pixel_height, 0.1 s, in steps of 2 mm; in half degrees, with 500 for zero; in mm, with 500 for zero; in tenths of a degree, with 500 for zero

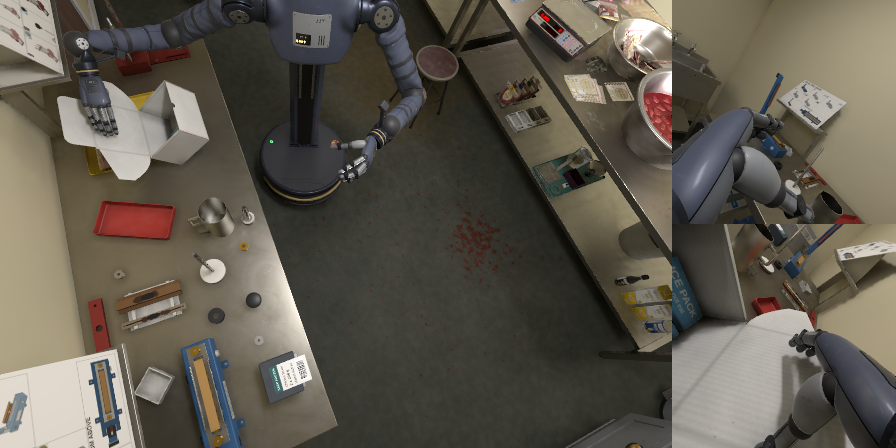R -646 1039 717, -12 97 -20, 41 -13 -90, 96, tips 14 -23 117, 21 117 118, 4 118 119, -12 118 115, -28 113 96. L 109 893 524, -96 17 -24, -18 29 94, 96, tips 15 12 123, 21 -106 124, 4 -106 125, -13 -107 122, -28 -104 102. Base. Camera 2062, 11 94 33, 99 -11 0

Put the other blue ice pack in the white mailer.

R106128492507502497500t499500500i500500500m500500500r500500500l499502498 L337159585 B500500500
